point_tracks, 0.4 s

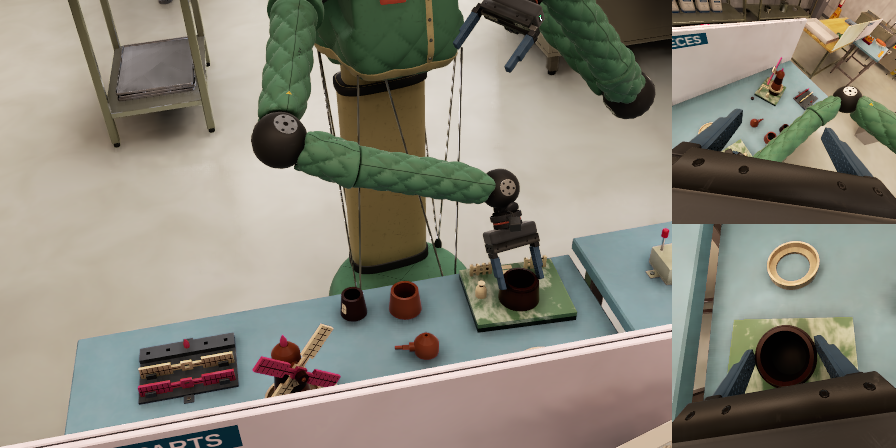R 413 123 1722, 24 97 6, -95 25 -19, 82. L 284 -328 1477, -57 82 -4, -73 -48 49, 110. Base. Camera 1269, -8 -79 -61
0: (507.4, 225.9, 1.715)
1: (540.1, 271.9, 1.732)
2: (499.1, 283.9, 1.712)
10: (518.4, 1.3, 1.482)
11: (456.1, 39.7, 1.509)
12: (511.8, 64.8, 1.445)
base: (0.000, 0.000, 0.000)

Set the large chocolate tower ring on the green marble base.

0: (507.3, 226.0, 1.715)
1: (544.0, 270.9, 1.734)
2: (494.9, 285.2, 1.711)
10: (518.4, 1.2, 1.482)
11: (456.1, 39.7, 1.509)
12: (511.8, 64.8, 1.445)
